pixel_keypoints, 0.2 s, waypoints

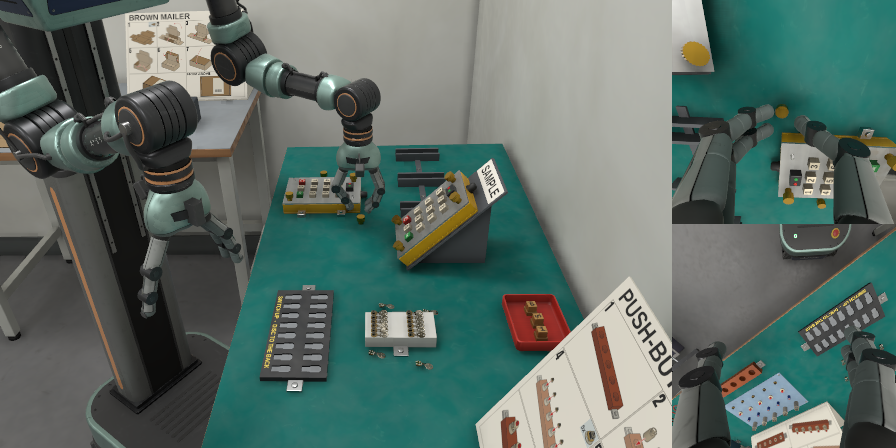R -199 73 790, 4 84 54, 61 -45 66, 126, tips 0 -75 146, 12 74 147, -12 74 147. L 50 -44 1238, 4 84 53, -100 1 6, 22, tips 0 20 145, 12 -19 146, -12 -19 146. Base. Camera 679, -4 -84 -54

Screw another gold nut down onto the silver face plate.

R340465500 L522410511511483511534483510t500500500i500500500m500500500 B500500501
